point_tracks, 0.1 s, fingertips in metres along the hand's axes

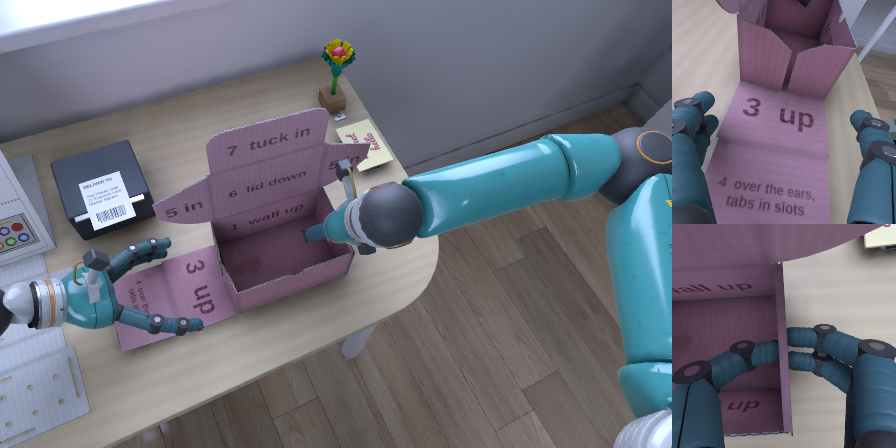R -2 2 779, -27 5 96, 91 -30 27, 2, tips 0 -10 128, 12 8 130, -12 8 130. L -233 88 717, 75 -6 66, 49 72 -49, 124, tips 0 71 146, 12 -70 147, -12 -70 147. Base. Camera 746, 11 -46 -88
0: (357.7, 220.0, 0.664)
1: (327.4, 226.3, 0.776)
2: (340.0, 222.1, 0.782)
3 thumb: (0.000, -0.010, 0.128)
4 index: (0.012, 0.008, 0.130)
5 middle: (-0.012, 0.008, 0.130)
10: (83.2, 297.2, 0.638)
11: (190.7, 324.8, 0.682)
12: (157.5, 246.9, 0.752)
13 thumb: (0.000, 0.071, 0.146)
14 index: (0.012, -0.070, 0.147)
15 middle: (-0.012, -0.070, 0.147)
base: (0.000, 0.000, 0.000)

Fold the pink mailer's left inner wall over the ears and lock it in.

0: (358.1, 221.1, 0.669)
1: (328.9, 227.4, 0.782)
2: (340.5, 223.6, 0.788)
3 thumb: (0.000, 0.002, 0.121)
4 index: (0.012, -0.001, 0.124)
5 middle: (-0.012, -0.002, 0.124)
10: (78.6, 295.8, 0.618)
11: (186.3, 316.1, 0.678)
12: (146.5, 258.1, 0.742)
13 thumb: (0.000, 0.061, 0.145)
14 index: (0.012, -0.059, 0.146)
15 middle: (-0.012, -0.058, 0.146)
